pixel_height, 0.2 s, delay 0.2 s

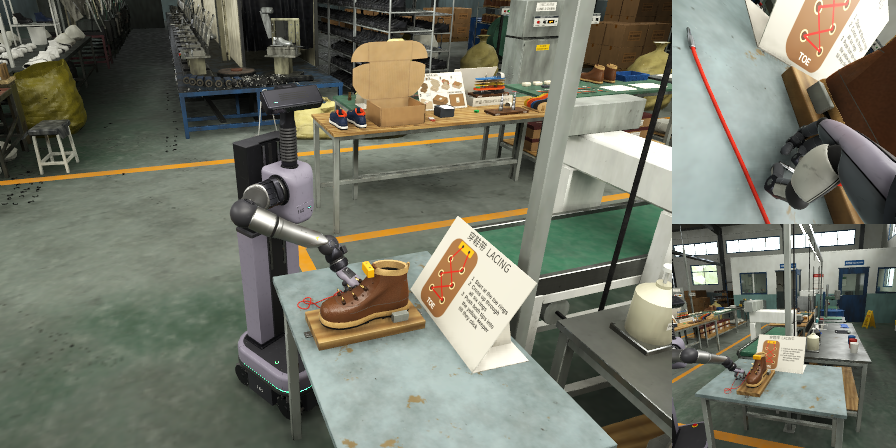R 55 969 1403, 0 100 0, 80 0 -60, 6, tips 14 26 91, 15 53 92, 5 36 61, -8 34 54. Base. Camera 968, 0 44 90, 100 1 0

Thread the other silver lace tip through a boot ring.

R353290025500500500501t500499500i500500500m500500502r500500501 B500500500
